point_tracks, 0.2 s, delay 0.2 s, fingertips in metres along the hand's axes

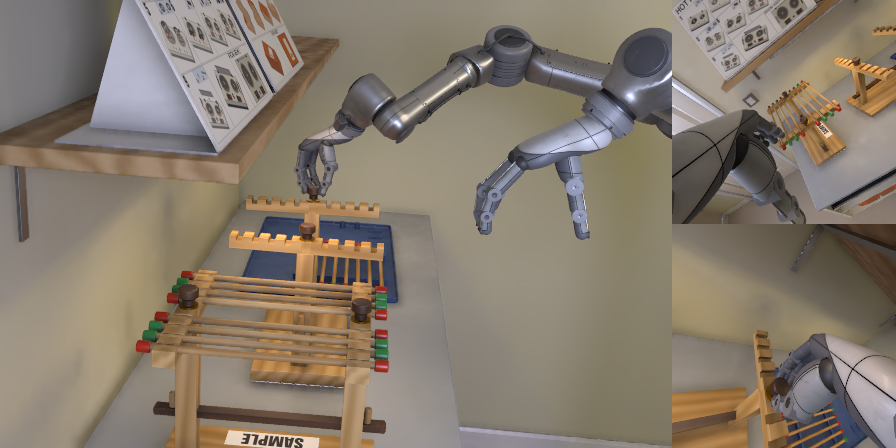R -43 -76 1655, -7 95 30, -79 -24 56, 20, tips 16 33 134, 25 71 136, 6 69 134, -11 64 131. L 249 0 999, -6 95 31, 100 8 -3, 104, tips 9 10 133, 25 -112 135, 6 -113 135, -11 -113 131. Base. Camera 755, 6 -95 -31
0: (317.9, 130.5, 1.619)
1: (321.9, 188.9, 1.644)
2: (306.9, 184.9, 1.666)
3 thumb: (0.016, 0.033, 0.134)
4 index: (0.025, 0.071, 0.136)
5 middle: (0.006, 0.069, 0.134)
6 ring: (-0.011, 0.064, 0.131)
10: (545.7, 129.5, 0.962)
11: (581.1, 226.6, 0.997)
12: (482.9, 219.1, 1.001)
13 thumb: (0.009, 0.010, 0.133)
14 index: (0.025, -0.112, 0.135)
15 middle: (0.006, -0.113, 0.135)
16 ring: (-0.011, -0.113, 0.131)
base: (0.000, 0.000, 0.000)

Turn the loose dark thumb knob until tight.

0: (317.2, 130.6, 1.617)
1: (316.5, 188.6, 1.644)
2: (311.5, 185.2, 1.666)
3 thumb: (0.016, 0.044, 0.131)
4 index: (0.024, 0.059, 0.132)
5 middle: (0.006, 0.067, 0.133)
6 ring: (-0.011, 0.065, 0.131)
10: (545.6, 129.8, 0.961)
11: (580.9, 227.0, 0.997)
12: (482.8, 219.4, 1.001)
